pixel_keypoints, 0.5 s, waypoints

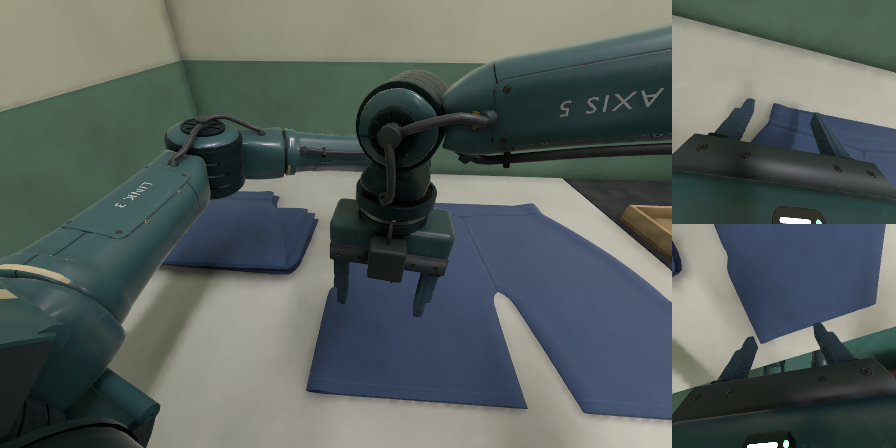R 53 88 340, 0 80 60, 98 13 -17, 79. L 129 -95 668, 5 9 99, 100 5 -5, 79. Base. Head 26 37. Camera 1206, 0 -80 -60

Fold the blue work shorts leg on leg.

R501586589468675556536685585 L562431540572450534535447533 B500500500 E500500
